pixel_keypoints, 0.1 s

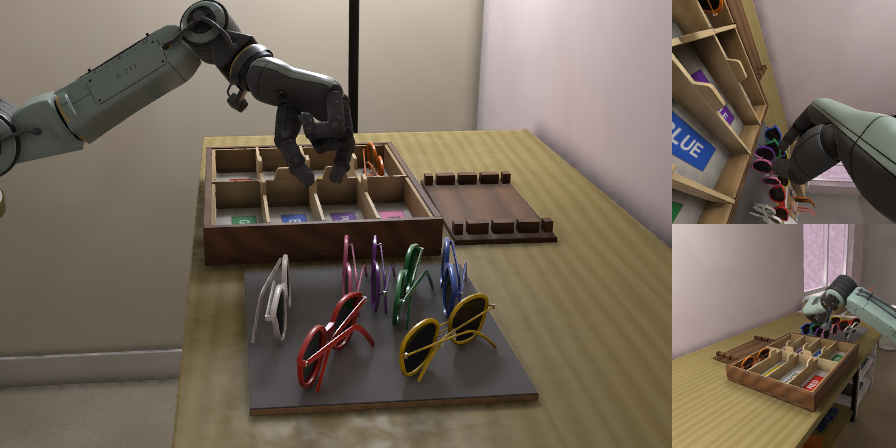R -19 -67 1187, 13 91 -40, 99 -16 -5, 7, tips 19 37 148, 21 74 150, 8 52 89, -13 49 80. Base. Camera 467, 0 -94 -35

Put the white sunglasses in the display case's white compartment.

R465315460461442458487436457t500500500i500500500m500500500r500500499
